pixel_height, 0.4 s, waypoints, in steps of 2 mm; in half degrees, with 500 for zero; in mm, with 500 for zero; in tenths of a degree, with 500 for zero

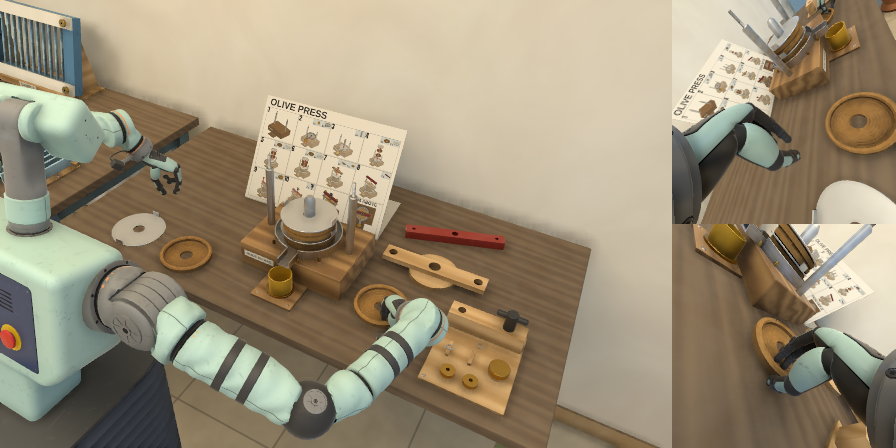R 163 924 812, -5 97 22, -21 -22 95, 19, tips 13 24 104, 20 55 105, 5 55 105. L -385 800 1117, -1 100 0, -98 -1 -21, 6, tips 13 -26 104, 13 -53 105, 5 -36 62. Base. Camera 1720, 3 62 78, 100 -5 0

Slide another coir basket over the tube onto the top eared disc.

R388322397500500501481t502521493i498489497m499489496 L169190460500500500499t500499499i500501499m500500500 B500500500
